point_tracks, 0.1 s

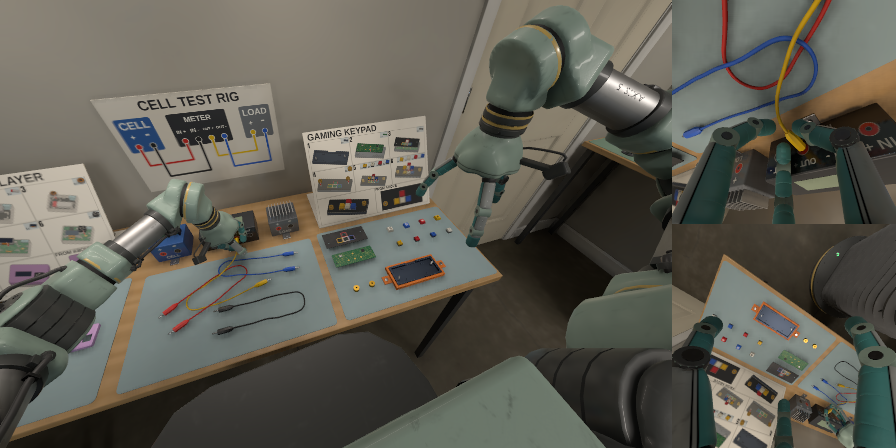R 238 -32 461, 0 71 71, -93 26 -26, 142, tips 0 -82 147, 71 41 147, -71 41 147. L -287 63 721, 13 48 87, -96 28 -2, 25, tips 0 19 147, 17 -10 146, -19 -12 148. Base. Camera 589, 0 -71 -71
0: (489.8, 147.1, 0.377)
1: (493.9, 196.2, 0.483)
2: (425.4, 217.1, 0.440)
3: (0.000, -0.082, 0.147)
4: (0.071, 0.041, 0.147)
5: (-0.071, 0.041, 0.147)
10: (215.1, 225.3, 0.616)
11: (230.1, 246.7, 0.720)
12: (244.9, 242.4, 0.721)
13: (0.000, 0.019, 0.147)
14: (0.017, -0.010, 0.146)
15: (-0.019, -0.012, 0.148)
base: (0.000, 0.000, 0.000)

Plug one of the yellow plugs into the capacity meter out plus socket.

0: (489.5, 147.1, 0.377)
1: (493.7, 196.0, 0.483)
2: (425.2, 217.1, 0.440)
10: (214.8, 224.4, 0.620)
11: (229.5, 246.2, 0.723)
12: (244.6, 241.7, 0.724)
13: (0.000, 0.018, 0.147)
14: (0.017, -0.009, 0.147)
15: (-0.023, -0.008, 0.148)
base: (0.000, 0.000, 0.001)
